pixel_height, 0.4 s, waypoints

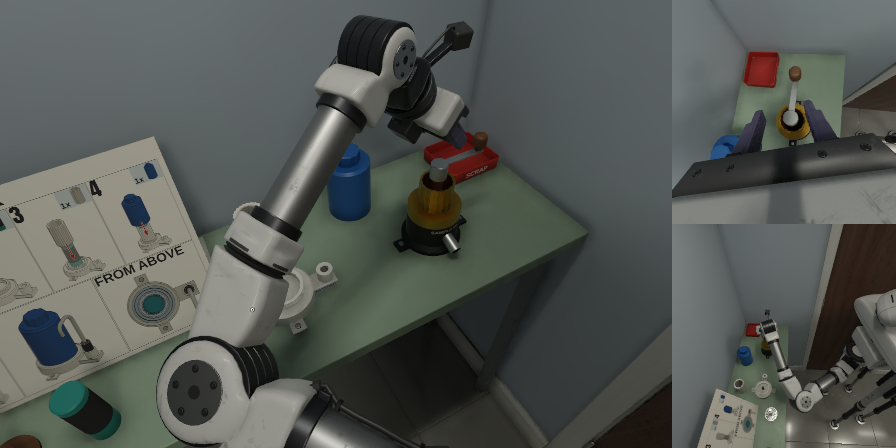R 128 373 520, 45 77 44, 70 1 -72, 54. Camera 601, -5 73 68, 100 7 0

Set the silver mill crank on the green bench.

R438167159500499500497
